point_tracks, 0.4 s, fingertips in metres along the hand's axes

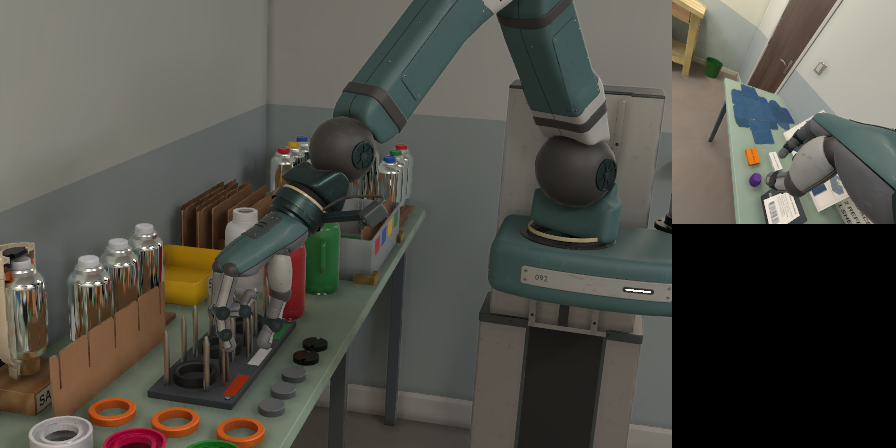R -96 123 944, -7 99 11, -84 0 -54, 14, tips 15 27 124, 15 68 125, 7 43 74. Base. Camera 689, 4 -96 -27
0: (253.4, 226.5, 0.931)
1: (260.3, 335.8, 0.953)
2: (232.0, 337.9, 0.935)
3 thumb: (0.015, 0.027, 0.124)
4 index: (0.015, 0.068, 0.125)
5 middle: (0.007, 0.043, 0.074)
base: (0.000, 0.000, 0.000)

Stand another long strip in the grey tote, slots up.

0: (202.9, 209.9, 1.006)
1: (208.3, 312.5, 1.025)
2: (179.5, 311.9, 1.012)
3 thumb: (0.015, 0.026, 0.125)
